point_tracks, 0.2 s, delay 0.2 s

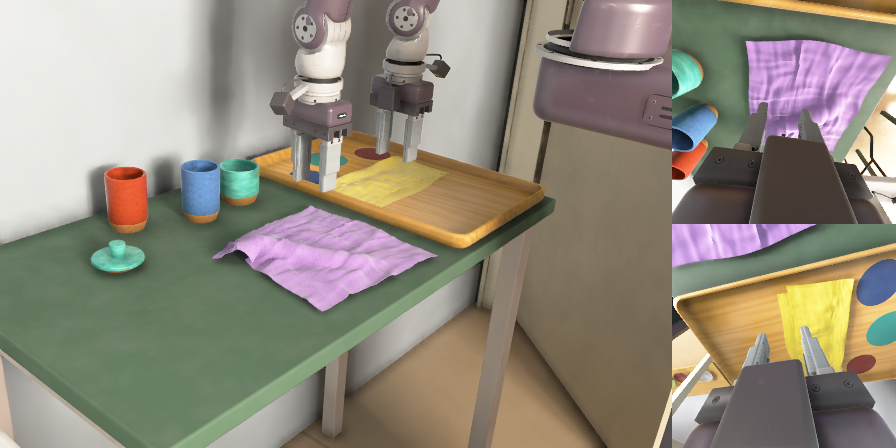R 103 -127 1210, -6 91 42, -76 -31 57, 46. L -33 -71 1067, -6 90 42, 72 33 -61, 46. Base. Camera 480, 6 -91 -41
0: (402.0, 79.5, 1.160)
1: (411.2, 153.9, 1.191)
2: (379.9, 144.3, 1.229)
10: (317.0, 98.4, 1.017)
11: (328.9, 182.6, 1.047)
12: (298.3, 170.0, 1.087)
base: (0.000, 0.000, 0.000)

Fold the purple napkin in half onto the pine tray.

0: (382.2, 103.9, 1.082)
1: (392.1, 183.0, 1.112)
2: (359.3, 171.7, 1.150)
10: (287.9, 127.9, 0.945)
11: (301.4, 217.5, 0.975)
12: (268.8, 202.8, 1.014)
